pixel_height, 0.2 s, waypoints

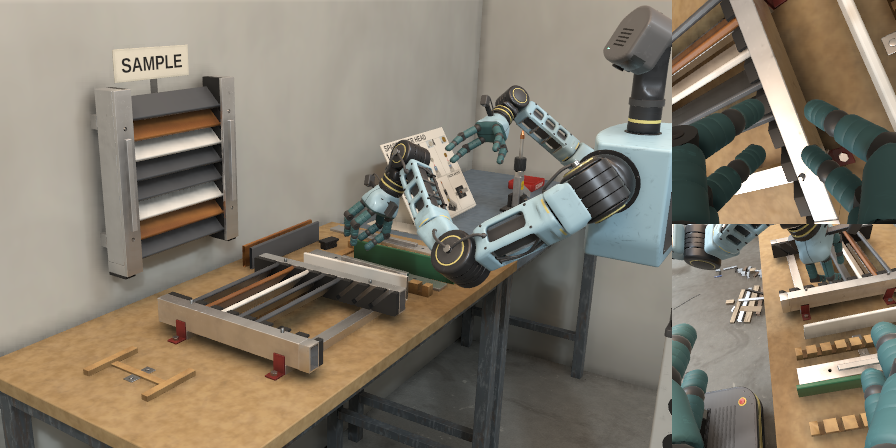R 345 372 1824, -53 48 -70, -74 13 66, 112, tips 19 -66 131, 19 66 131, -19 66 131, -19 -66 131. L 58 535 1641, -49 87 8, 78 39 49, 25, tips 19 21 130, 19 -21 131, -19 -21 131, -19 21 131. Base. Camera 694, 0 29 96, 100 -1 0

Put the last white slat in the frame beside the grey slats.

R474152322 L363237151514483490499t500500500i500500500m500500500r500501500 B500500500
